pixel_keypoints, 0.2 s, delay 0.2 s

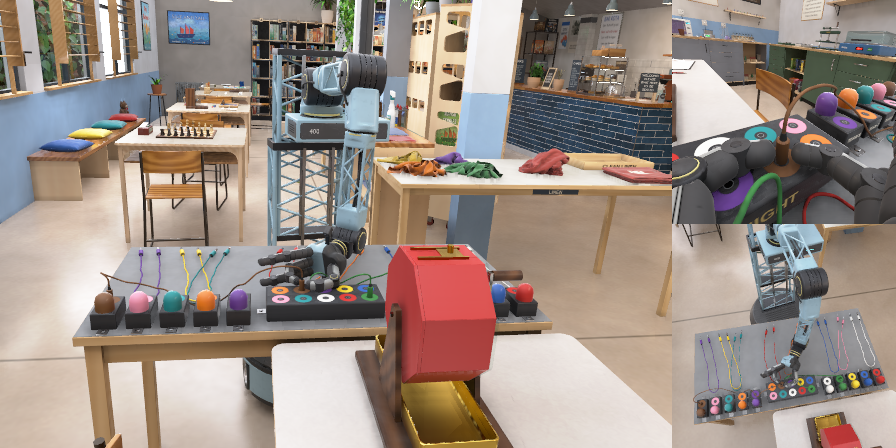R -88 152 1325, -46 40 -80, -89 -21 41, 15, tips 0 -21 157, 30 117 163, 0 17 159, -30 115 165. Base. Camera 614, 4 -95 -31

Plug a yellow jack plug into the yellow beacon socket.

R491534506477569506461563509t500495501i500508493m500506501r500508494 B500500500
